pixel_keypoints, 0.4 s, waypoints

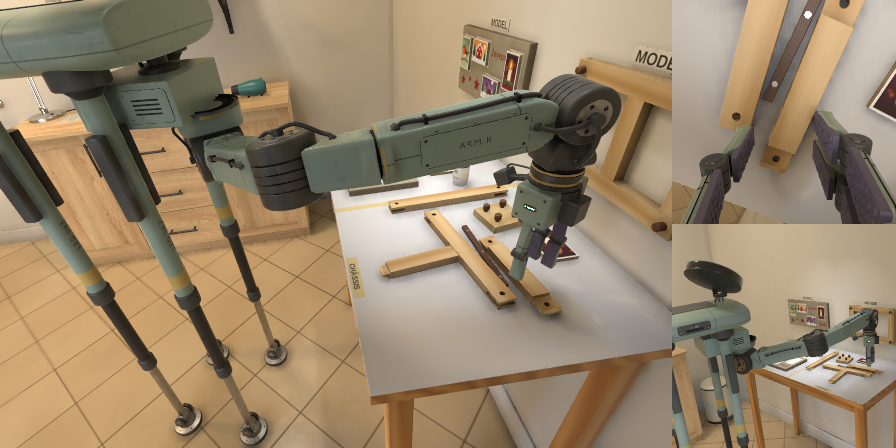R 312 59 574, 10 81 58, 84 -38 38, 50. Base. Camera 478, -10 -81 -58

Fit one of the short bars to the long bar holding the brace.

R714474513677572529715559495 B500500500
